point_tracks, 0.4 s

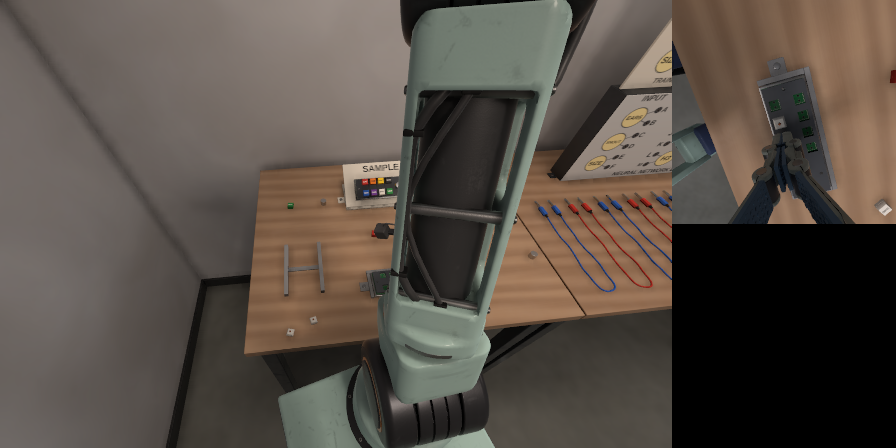R 169 130 689, -1 64 77, -10 -76 64, 0. Base. Camera 665, 0 -64 -77
0: (417.4, 248.8, 0.597)
1: (407.2, 281.5, 0.683)
2: (405.0, 274.1, 0.695)
base: (0.000, 0.000, 0.000)

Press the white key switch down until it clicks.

0: (416.3, 251.9, 0.606)
1: (406.4, 283.8, 0.691)
2: (404.3, 276.4, 0.704)
